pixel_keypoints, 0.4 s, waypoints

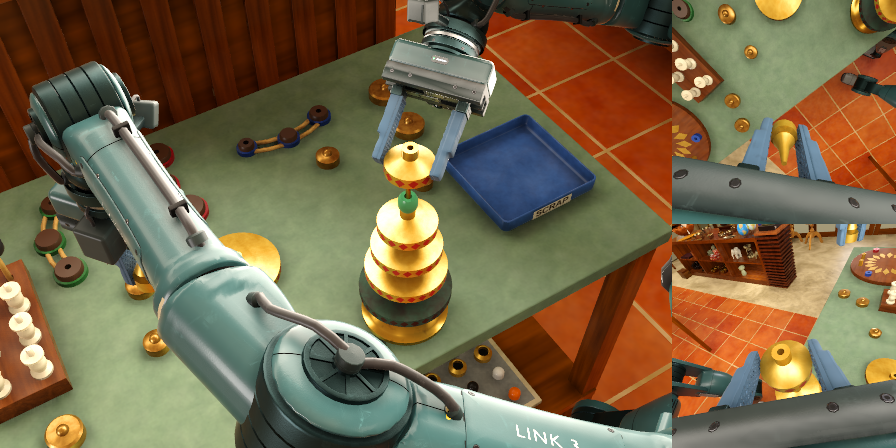R 78 -69 835, -35 93 -10, -90 -30 31, 55. L -179 49 746, 6 64 77, 92 27 -29, 27. Base. Camera 891, -5 -64 -77

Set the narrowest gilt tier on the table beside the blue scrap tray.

R609243495599407496544383492 L279449500322580505305571495 B500500500
